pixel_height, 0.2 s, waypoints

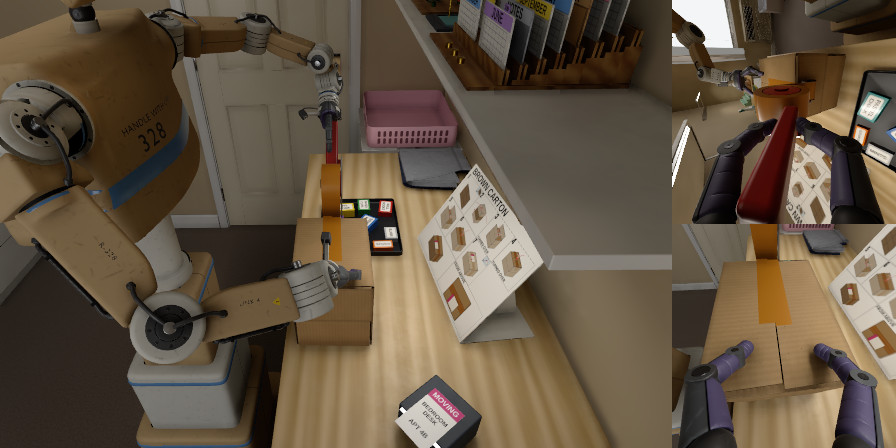R -18 656 708, 13 60 79, 99 0 -16, 71, tips 0 -44 146, 0 43 146. L -29 543 1077, 1 53 -85, 0 85 53, 16, tips 0 20 146, 0 -12 146. Base. Camera 872, -1 60 80, 100 2 0

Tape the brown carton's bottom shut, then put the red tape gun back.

R332271211499500500508t500497500i500504500 L329150328497500500484t500469486i500532479 B500500500
